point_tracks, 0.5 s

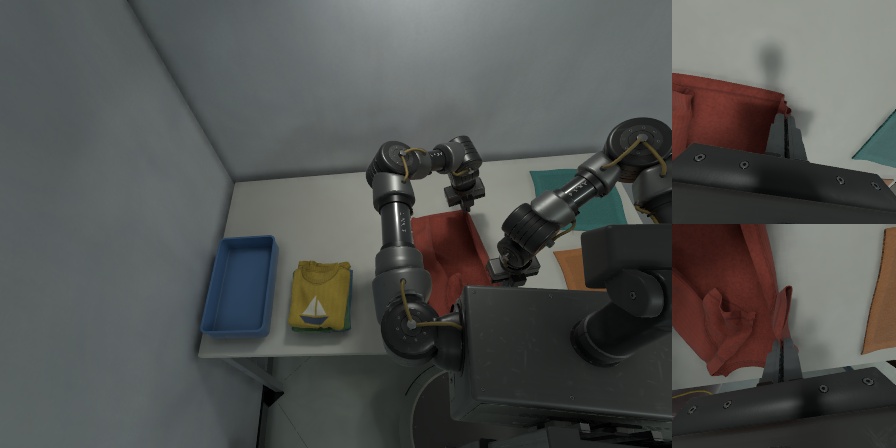R 456 159 985, 22 54 81, 97 -22 -12, 3. L 425 -51 1201, 34 48 81, 93 -29 -22, 2. Base. Camera 1074, -14 -55 -83
0: (512.8, 262.1, 0.887)
1: (500.9, 283.0, 0.986)
2: (509.6, 281.3, 0.983)
10: (462.8, 186.8, 1.104)
11: (468.3, 206.4, 1.198)
12: (461.4, 208.4, 1.203)
base: (0.000, 0.000, 0.000)

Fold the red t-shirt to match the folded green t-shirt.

0: (504.7, 263.1, 0.885)
1: (494.2, 283.7, 0.984)
2: (502.5, 282.0, 0.981)
10: (459.0, 186.9, 1.105)
11: (465.8, 206.5, 1.198)
12: (459.1, 208.5, 1.203)
